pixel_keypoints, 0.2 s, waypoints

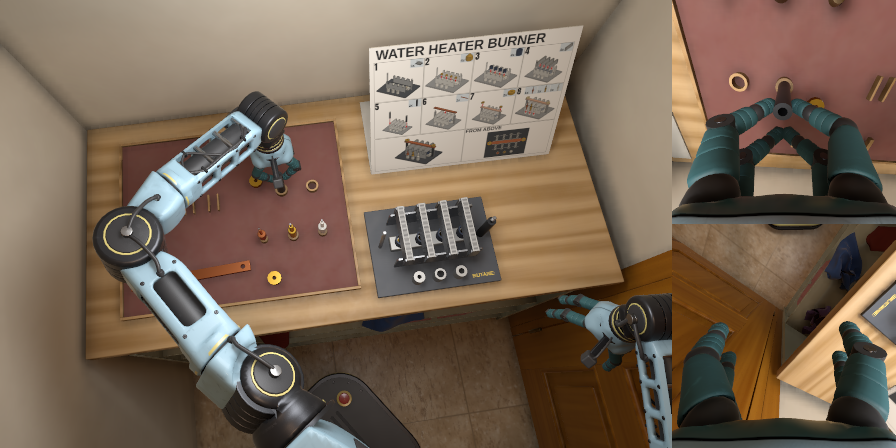R 461 200 925, 0 30 95, -68 -69 22, 112, tips 19 -66 131, 19 66 131, -19 66 131, -19 -66 131. L -127 -117 1072, 0 30 95, -97 21 -7, 13, tips 18 14 130, 19 -16 131, -19 -6 131, -19 5 131. Base. Camera 1077, 0 -30 -95

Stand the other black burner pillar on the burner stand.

R782649500776700500720621500 L443377455444419460453414460t500494498i500510497m500512494r500488494 B500500500
